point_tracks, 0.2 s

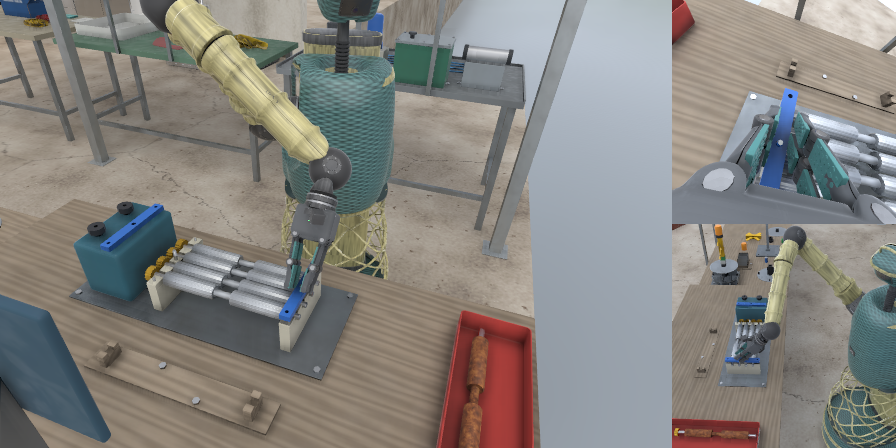R -70 112 839, -25 96 -9, -94 -22 24, 21. Base. Camera 703, 4 -81 -58
0: (315.1, 221.2, 0.849)
1: (309.1, 282.8, 0.834)
2: (289.9, 277.4, 0.844)
base: (0.000, 0.000, 0.000)

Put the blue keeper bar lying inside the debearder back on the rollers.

0: (315.5, 221.7, 0.852)
1: (304.8, 281.8, 0.839)
2: (295.3, 279.2, 0.844)
